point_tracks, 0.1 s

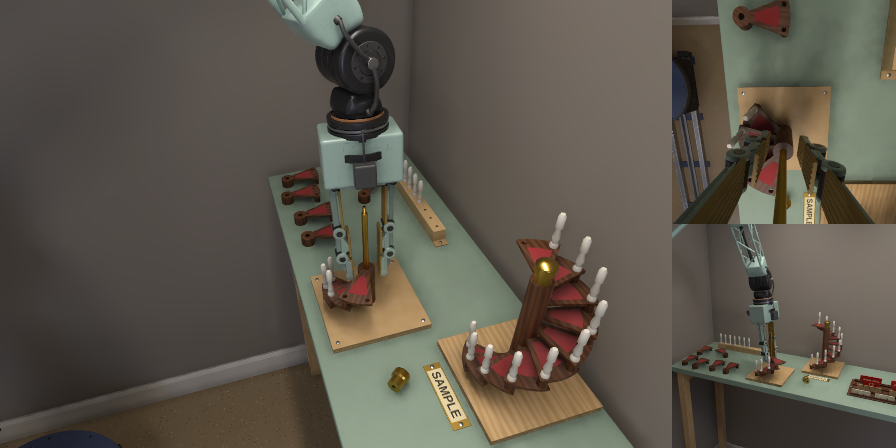R 51 64 792, 8 85 51, 99 -12 5, 44. Base. Camera 652, -7 -77 -63
0: (361.0, 199.1, 0.730)
1: (345.9, 262.5, 0.791)
2: (382.7, 258.0, 0.794)
base: (0.000, 0.000, 0.000)

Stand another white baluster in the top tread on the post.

0: (360.6, 190.0, 0.720)
1: (345.3, 254.9, 0.781)
2: (382.5, 250.4, 0.784)
